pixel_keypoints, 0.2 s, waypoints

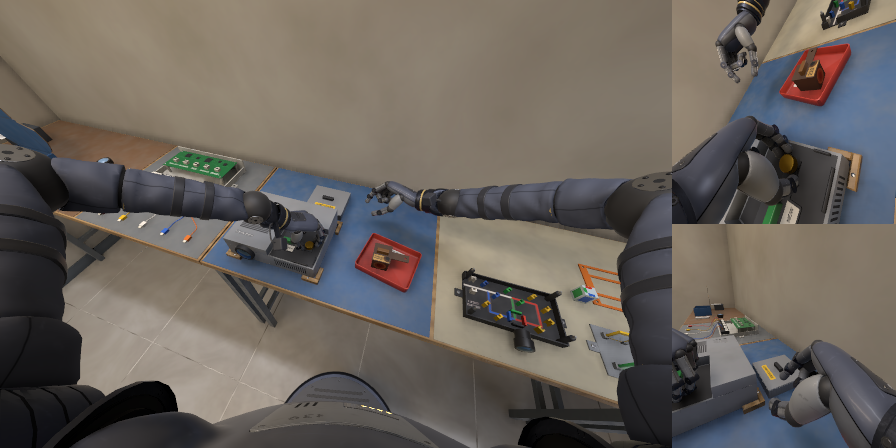R 112 -55 691, -71 46 53, -37 -89 27, 16, tips 15 25 125, 15 69 126, 7 43 74, -10 40 66, -21 39 60. L -81 60 665, 0 64 77, -88 36 -30, 31, tips 15 -24 124, 24 -70 125, 7 -70 125, -10 -40 66, -22 -39 59. Base. Head 4 50. Camera 631, 0 -64 -77

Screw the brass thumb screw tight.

R569440500537481498532462502t500500500i500500500m500500500r500500500l500500500 L468489503464537495480522508t500500500i500500500m500500500r500500500l500500500 B500500500
